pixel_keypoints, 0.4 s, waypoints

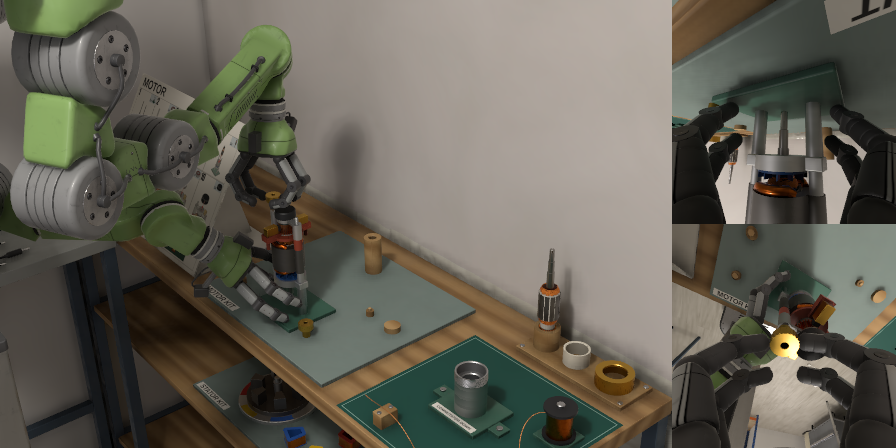R -114 -31 1636, -2 94 33, 91 15 -38, 24, tips 19 -20 131, 18 20 130, -18 20 130, -18 -19 131. L -88 118 1702, 78 51 37, -13 -45 89, 91, tips 18 54 147, 18 -54 147, -18 -54 147, -18 54 147. Base. Camera 927, -5 -89 -46

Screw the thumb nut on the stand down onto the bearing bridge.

R432367500421465504438475500t500503500i500499500m500496500r500504500 L393559503445584506451638503t502500500i500492499m500499500r500500500 B500500500
